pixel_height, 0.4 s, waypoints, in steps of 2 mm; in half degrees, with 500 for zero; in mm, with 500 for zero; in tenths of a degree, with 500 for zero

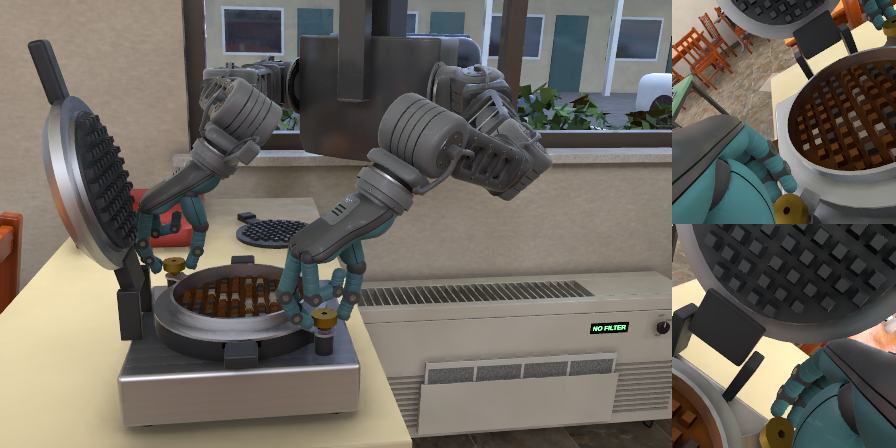R -217 293 771, 0 100 0, -98 0 -20, 30, tips 16 24 124, 24 69 125, 6 69 125, -10 41 63. L -8 292 615, 0 100 0, 93 0 36, 30, tips 15 -24 124, 24 -69 125, 6 -69 125, -10 -40 66. Base. Camera 1261, 1 29 96, 100 -2 0

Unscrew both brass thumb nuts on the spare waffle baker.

R172260484500499500495t499500500i500495500m501495500r500499503 L323310485500498500492t500496500i500504500m500504500r500499499 B500500500
